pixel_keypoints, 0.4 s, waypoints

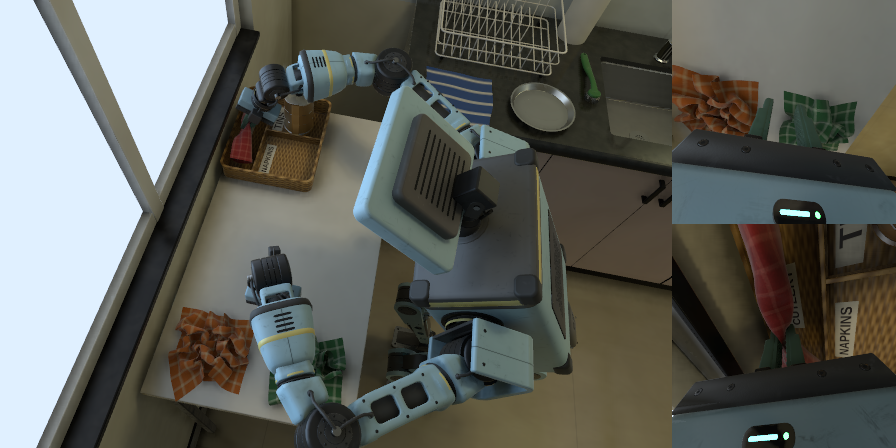R -258 -286 1410, -48 37 80, 86 38 34, 7. L -140 199 1121, -7 49 87, 98 21 -4, 30. Base. Camera 1183, 7 -50 -87

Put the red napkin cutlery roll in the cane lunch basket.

R425323509407355509413359507 B500500500
